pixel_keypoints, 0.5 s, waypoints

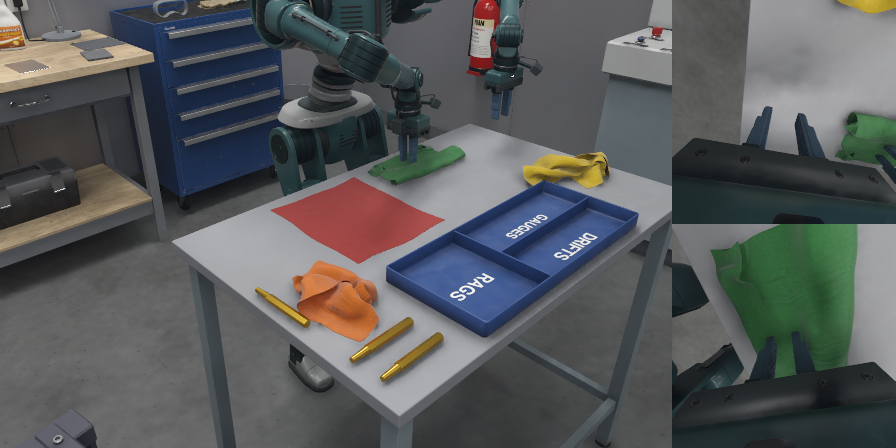R 191 -176 1623, 5 88 46, 66 32 -68, 22. L 453 -306 1692, 2 87 48, -74 34 -58, 33. Base. Camera 665, -2 -87 -49

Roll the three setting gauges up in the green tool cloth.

R570336502562397505576405501 L667269500 B500500500
